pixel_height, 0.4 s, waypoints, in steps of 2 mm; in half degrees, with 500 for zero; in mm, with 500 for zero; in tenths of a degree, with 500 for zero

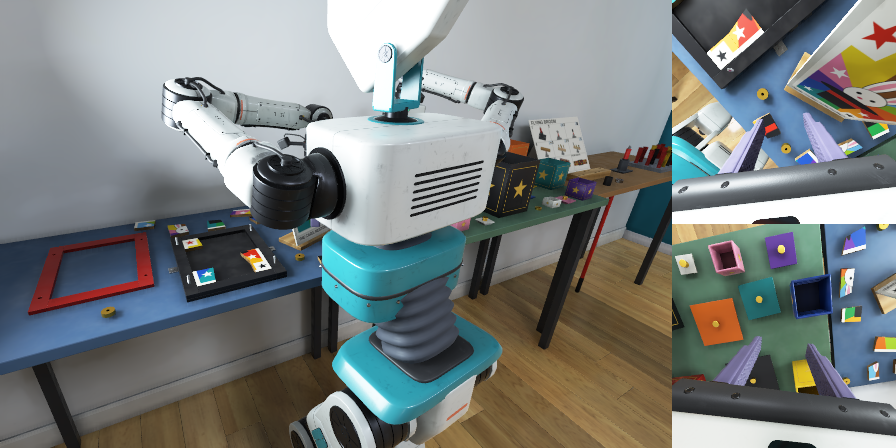R 222 294 1213, -1 100 0, -99 -1 -17, 74. L -43 391 901, 0 100 0, 0 0 100, 64. Base. Camera 1323, 1 42 91, 100 -3 0

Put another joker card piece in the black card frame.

R398155514500500500500 L315216466500500500500 B500500436
